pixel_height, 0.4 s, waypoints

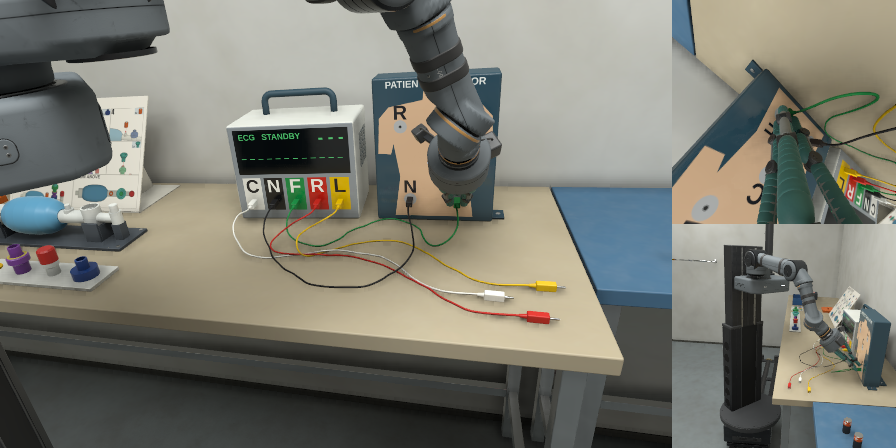R 213 365 852, 17 69 70, -15 72 -68, 15. Base. Camera 432, -4 43 90, 100 8 0

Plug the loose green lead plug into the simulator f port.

R456197067499501500511
